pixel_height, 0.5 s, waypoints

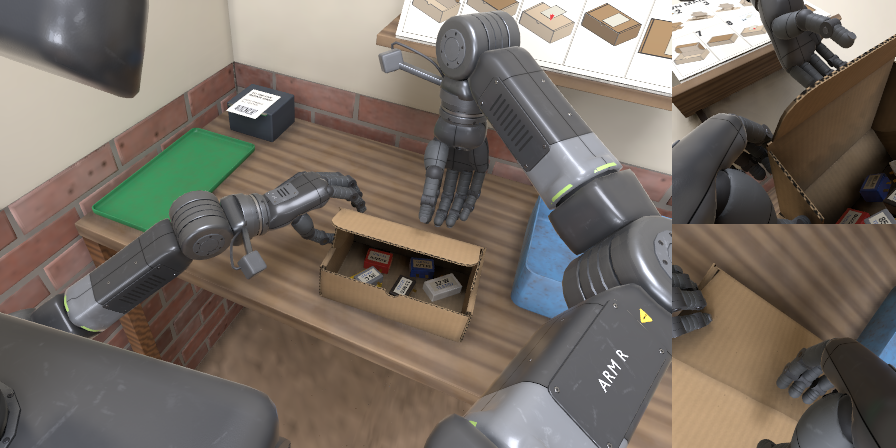R 146 422 486, -24 75 -62, 35 66 66, 49, tips 15 15 124, 21 79 125, 4 78 125, -12 79 122, -28 81 109. L 34 494 544, 65 70 29, -59 70 -40, 49, tips 15 -15 124, 21 -79 125, 4 -79 125, -13 -79 122, -28 -81 109. Base. Camera 614, 3 68 74, 100 -4 0

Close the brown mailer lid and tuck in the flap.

R427216187497500501499t500500500i500499500m500500500r500500500l500500500 L319208134481489493499t501499500i500501500r500500500l500500500 B500500500
